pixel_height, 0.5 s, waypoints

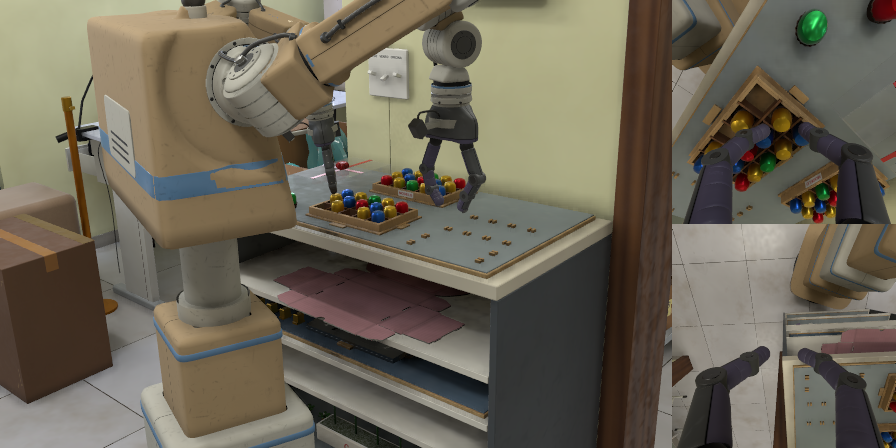R 160 367 1168, 0 100 0, -66 0 75, 30, tips 0 -24 146, 0 23 146. L -27 478 1668, 13 99 1, -2 0 100, 31, tips 0 24 146, 0 -23 146. Base. Camera 550, -1 32 95, 100 4 0

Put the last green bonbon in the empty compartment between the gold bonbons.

R449198183500500500501t500501500i500500500 L289180074499500515501t500501500i500499500 B500500500
